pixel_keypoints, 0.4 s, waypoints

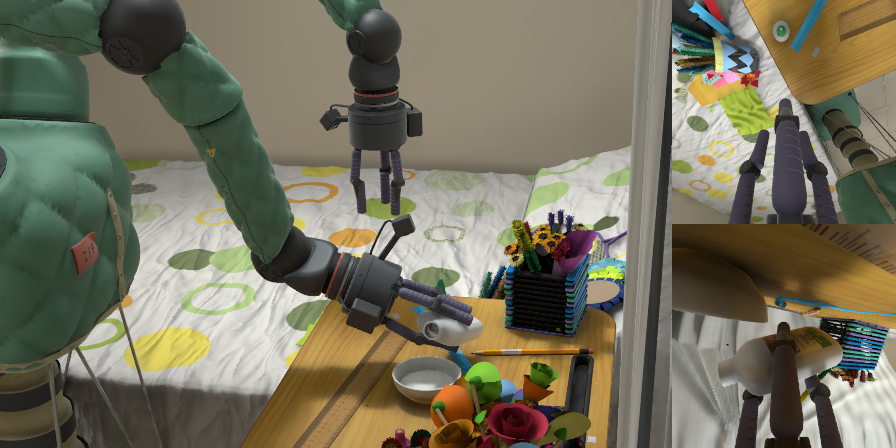R 155 127 1358, 93 37 -4, -9 34 94, 46. L 66 -32 1565, 5 93 37, -27 37 -89, 44. Camera 698, -5 -93 -37

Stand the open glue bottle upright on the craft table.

R544572496639604502624649485 L540349500
